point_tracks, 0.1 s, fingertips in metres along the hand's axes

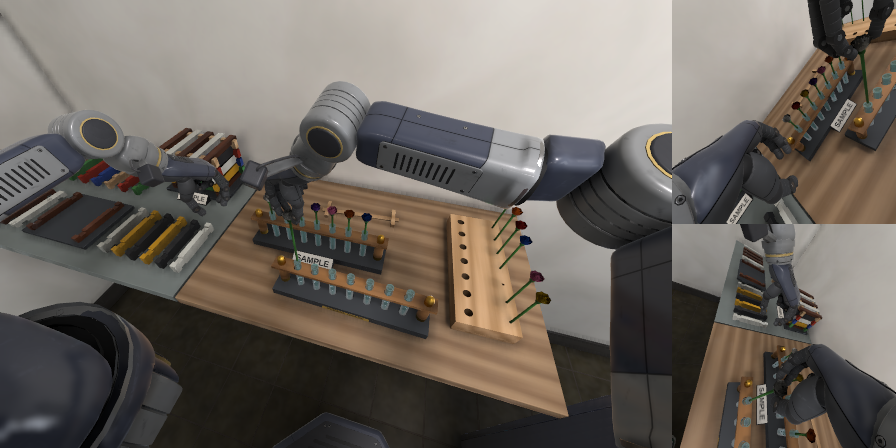R -89 -21 498, 0 70 71, -69 -51 51, 23, tips 15 28 124, 24 67 126, 6 66 125, -10 40 65, -21 39 58. L -279 -43 587, 0 68 73, -66 55 -52, 32, tips 14 -23 124, 24 -70 125, 6 -70 125, -10 -40 66, -22 -39 59. Base. Camera 627, 0 -68 -73
0: (278.5, 156.3, 0.413)
1: (295.1, 217.8, 0.487)
2: (281.5, 206.7, 0.509)
3 thumb: (0.015, 0.028, 0.124)
4 index: (0.024, 0.067, 0.126)
5 middle: (0.006, 0.066, 0.125)
6 ring: (-0.010, 0.040, 0.065)
7 little: (-0.021, 0.039, 0.058)
10: (188.8, 157.5, 0.499)
11: (199.8, 210.0, 0.573)
12: (220.7, 198.1, 0.600)
13 thumb: (0.014, -0.023, 0.124)
14 index: (0.024, -0.070, 0.125)
15 middle: (0.006, -0.070, 0.125)
16 ring: (-0.010, -0.040, 0.066)
17 little: (-0.022, -0.039, 0.059)
base: (0.000, 0.000, 0.000)

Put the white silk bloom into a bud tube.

0: (279.9, 163.9, 0.423)
1: (295.6, 222.7, 0.498)
2: (282.9, 212.3, 0.518)
3 thumb: (0.015, 0.029, 0.125)
4 index: (0.024, 0.066, 0.125)
5 middle: (0.006, 0.065, 0.125)
6 ring: (-0.010, 0.040, 0.064)
10: (188.8, 157.5, 0.499)
11: (199.7, 210.0, 0.573)
12: (220.6, 198.2, 0.600)
16 ring: (-0.010, -0.040, 0.065)
17 little: (-0.021, -0.039, 0.059)
